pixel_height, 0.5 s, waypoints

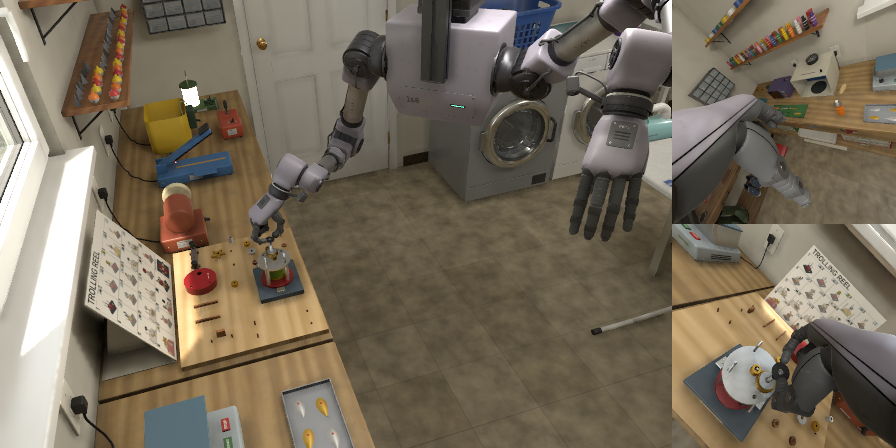R -265 962 1261, -1 100 -1, -86 -2 -52, 12, tips 15 26 109, 22 62 110, 5 45 64, -12 43 56, -28 40 51. L 347 492 682, 0 100 0, 48 0 88, 96, tips 15 12 123, 26 -105 124, 5 -106 125, -16 -106 122, -40 -102 103. Base. Camera 1127, -4 59 81, 100 7 0

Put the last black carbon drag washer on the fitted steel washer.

R268244148500499500488t501508497i499493497m500500500r500500500l500500500 B500500500
